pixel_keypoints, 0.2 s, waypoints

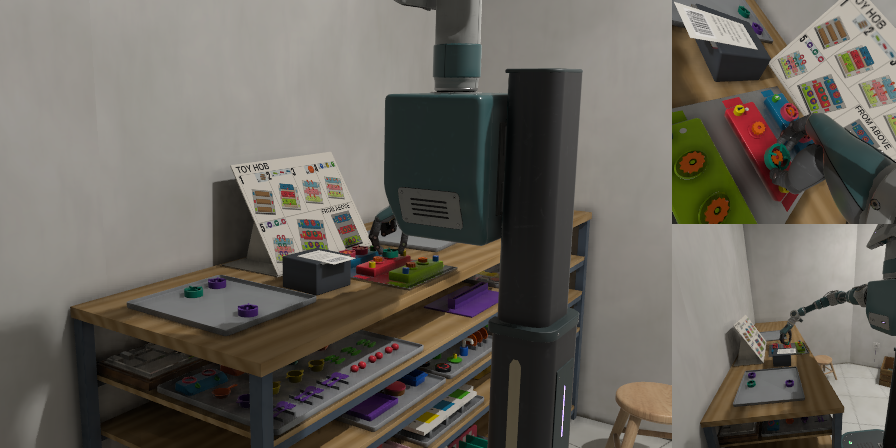R 138 63 1891, 1 98 19, -99 -2 14, 34, tips 15 21 124, 24 70 125, 6 70 125, -10 43 56, -22 41 51. Base. Camera 484, 0 -98 -20

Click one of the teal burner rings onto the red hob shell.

R553469500560539501545538500t502526493i498486496m500489496r500500500l500500500 B500500500
